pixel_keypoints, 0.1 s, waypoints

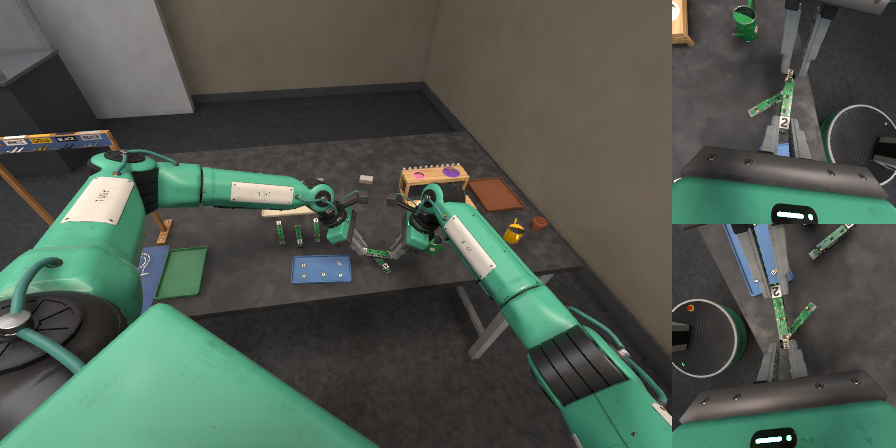R 159 73 806, -36 61 71, 17 -70 69, 15. L 70 66 823, 56 65 52, -17 70 -69, 14. Camera 724, 0 -70 -72

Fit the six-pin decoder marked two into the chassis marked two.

R589496484563542491563530484 L493475518517517536516510524
